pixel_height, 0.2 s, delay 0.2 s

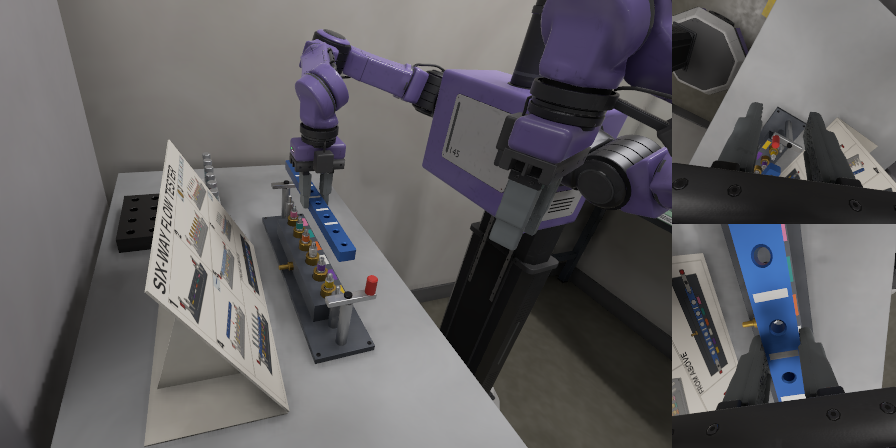R -8 363 673, 1 100 1, 94 -1 34, 30. L 220 204 355, 0 100 0, -73 0 -68, 41. Base. Camera 534, 5 53 85, 100 -10 0

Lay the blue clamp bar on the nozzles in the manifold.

R312220135499500501471 L515226330 B500500500
